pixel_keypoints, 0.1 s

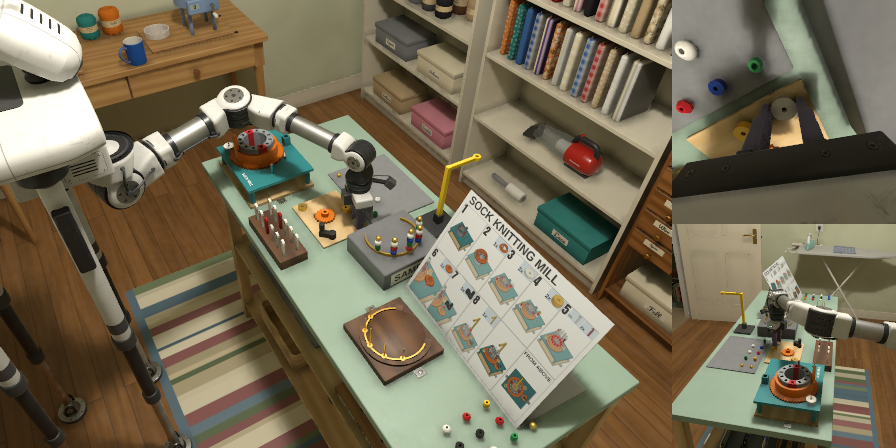R 61 -11 1544, 0 72 70, 26 67 -69, 31. Base. Camera 1083, 0 -72 -69

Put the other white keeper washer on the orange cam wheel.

R522441498518483496522498500
